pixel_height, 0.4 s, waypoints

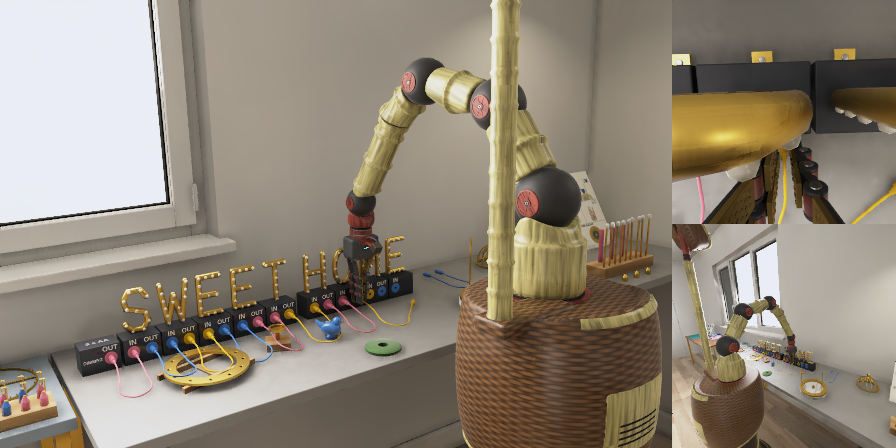R 50 625 1793, -3 100 5, 84 0 54, 10. Base. Camera 671, -1 22 97, 100 3 0

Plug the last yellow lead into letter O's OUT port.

R360294046500500500512 B500500500
